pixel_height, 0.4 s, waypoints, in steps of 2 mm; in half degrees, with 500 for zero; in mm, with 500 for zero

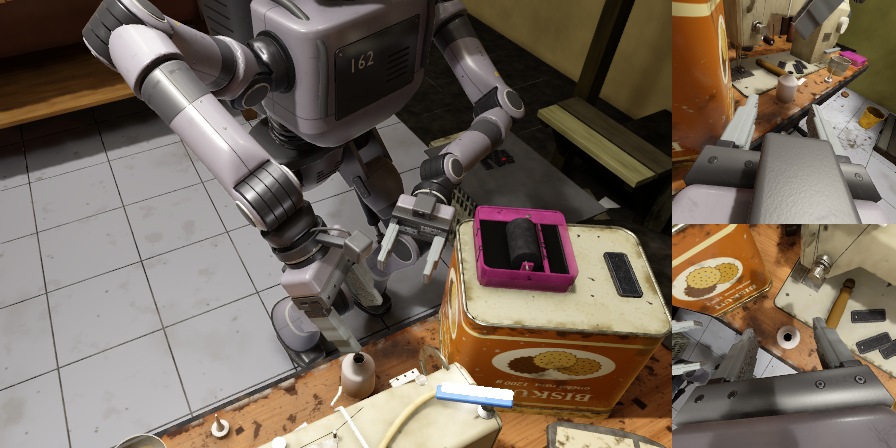R 26 587 413, 50 84 -21, -39 0 -92, 69. L 104 656 564, -38 15 -91, -92 0 38, 63. Camera 1530, 0 71 71, 100 1 0

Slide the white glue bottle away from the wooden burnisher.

R357346438 L402289408
